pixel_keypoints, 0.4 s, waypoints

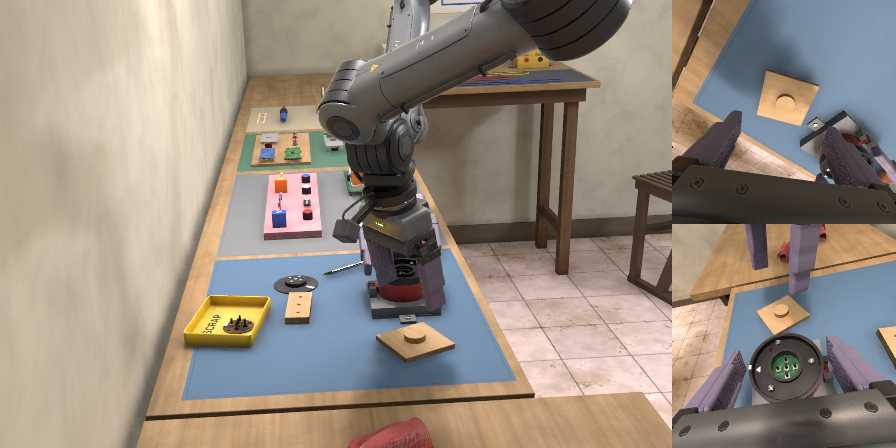R 101 59 1250, 5 76 -65, -100 5 -2, 94. L 100 84 1111, 22 88 43, -56 -25 79, 94. Base. Camera 544, -4 -94 -33

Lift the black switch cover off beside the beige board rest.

R557469500595553500534558501 B500500500
